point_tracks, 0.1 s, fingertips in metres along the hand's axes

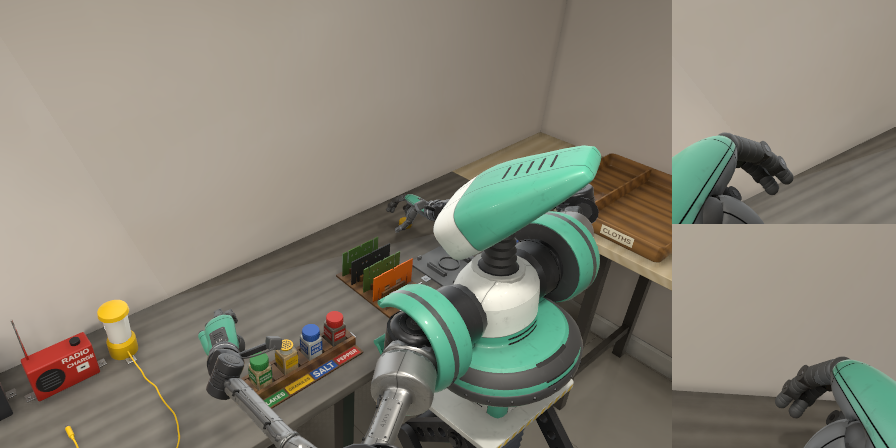R 185 -17 1857, -58 55 60, -23 -82 52, 61, tips 15 9 124, 23 85 126, 6 84 125, -10 40 66, -22 39 60. L -214 244 1274, 9 33 94, 45 83 -34, 60, tips 15 -9 124, 24 -84 126, 6 -84 125, -10 -40 66, -22 -39 60. Base. Camera 1130, 0 -83 -56
0: (419.5, 195.7, 1.785)
1: (397.7, 228.3, 1.836)
2: (390.3, 207.4, 1.878)
3 thumb: (0.015, 0.009, 0.124)
4 index: (0.023, 0.085, 0.126)
5 middle: (0.006, 0.084, 0.125)
6 ring: (-0.010, 0.040, 0.066)
7 little: (-0.022, 0.039, 0.060)
10: (220.7, 326.7, 1.162)
11: (243.3, 352.6, 1.261)
12: (228.8, 319.7, 1.288)
13 thumb: (0.015, -0.009, 0.124)
14 index: (0.024, -0.084, 0.126)
15 middle: (0.006, -0.084, 0.125)
16 ring: (-0.010, -0.040, 0.066)
17 little: (-0.022, -0.039, 0.060)
base: (0.000, 0.000, 0.000)

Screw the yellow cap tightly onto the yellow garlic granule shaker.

0: (419.8, 192.1, 1.834)
1: (403.5, 224.6, 1.897)
2: (393.3, 204.2, 1.932)
3 thumb: (0.014, 0.009, 0.125)
5 middle: (0.006, 0.084, 0.126)
7 little: (-0.021, 0.039, 0.060)
10: (220.6, 326.8, 1.162)
11: (243.2, 352.7, 1.261)
12: (228.7, 319.8, 1.288)
16 ring: (-0.010, -0.041, 0.065)
17 little: (-0.021, -0.039, 0.060)
